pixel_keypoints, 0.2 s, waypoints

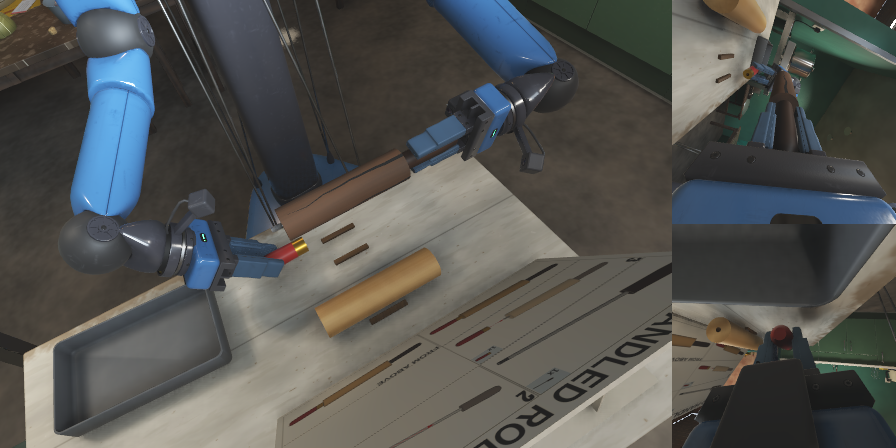R -99 54 585, 79 15 59, -41 -58 70, 25. L 112 -95 534, -87 47 -14, -6 -39 -92, 26. Base. Camera 541, -14 -54 -83

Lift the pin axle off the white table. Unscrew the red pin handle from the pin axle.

R361547502441557532436543498 L652339500581387521579400477 B500500500
